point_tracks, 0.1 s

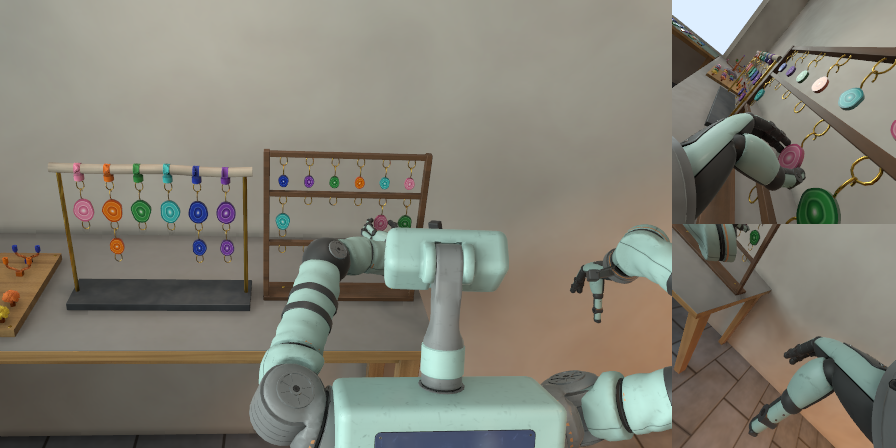R 492 154 1231, -6 88 46, -8 -47 88, 81, tips 13 -10 103, 18 89 104, 3 90 105. L 107 -1 1484, -7 -47 88, 100 2 9, 34, tips 13 -17 104, 18 -63 105, 3 -63 105. Base. Camera 1707, 6 -88 -47
0: (600.9, 248.8, 1.175)
1: (596.8, 317.0, 1.186)
2: (574.7, 287.3, 1.275)
3: (0.013, -0.010, 0.103)
4: (0.018, 0.089, 0.104)
5: (0.003, 0.090, 0.105)
10: (387.4, 248.0, 1.379)
11: (391.3, 222.7, 1.487)
12: (368.8, 222.3, 1.482)
13: (0.013, -0.017, 0.104)
14: (0.018, -0.063, 0.105)
15: (0.003, -0.063, 0.105)
base: (0.000, 0.000, 0.000)

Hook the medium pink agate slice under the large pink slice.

0: (601.1, 248.8, 1.175)
1: (596.9, 317.0, 1.186)
2: (574.9, 287.3, 1.275)
10: (387.4, 248.0, 1.379)
11: (390.0, 222.6, 1.487)
12: (370.1, 222.3, 1.482)
13: (0.012, -0.020, 0.104)
14: (0.018, -0.059, 0.105)
15: (0.003, -0.059, 0.105)
